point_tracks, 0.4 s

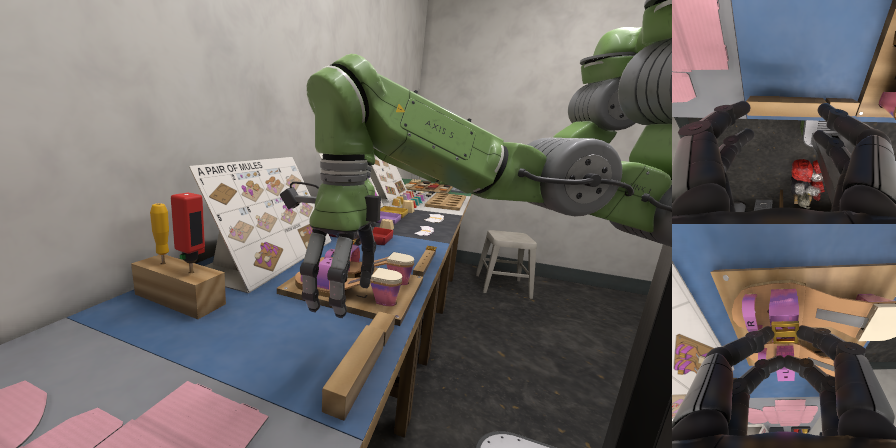R 29 34 825, -16 99 0, 91 14 -40, 23, tips 18 -17 147, 18 21 147, -18 5 142, -18 -6 142. L 7 91 473, -1 97 25, 41 -22 88, 75, tips 18 45 146, 18 -46 147, -18 -45 146, -18 45 146. Base. Camera 347, 4 -97 -26
0: (354.9, 188.1, 0.825)
1: (339.0, 235.7, 0.834)
2: (355.3, 238.6, 0.817)
3: (0.018, -0.017, 0.147)
4: (0.018, 0.021, 0.147)
5: (-0.018, 0.005, 0.142)
6: (-0.018, -0.006, 0.142)
10: (342.0, 203.4, 0.443)
11: (352.9, 276.0, 0.515)
12: (325.5, 303.2, 0.431)
13: (0.018, 0.045, 0.146)
14: (0.018, -0.046, 0.147)
15: (-0.018, -0.045, 0.146)
16: (-0.018, 0.045, 0.146)
base: (0.000, 0.000, 0.000)

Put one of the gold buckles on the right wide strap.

0: (355.5, 190.7, 0.828)
1: (342.0, 238.5, 0.834)
2: (352.6, 240.5, 0.822)
3: (0.018, 0.002, 0.139)
4: (0.018, -0.007, 0.135)
5: (-0.018, -0.006, 0.137)
6: (-0.018, 0.006, 0.136)
10: (342.1, 203.3, 0.443)
11: (352.9, 276.0, 0.515)
12: (325.7, 303.1, 0.431)
14: (0.018, -0.045, 0.147)
16: (-0.018, 0.046, 0.146)
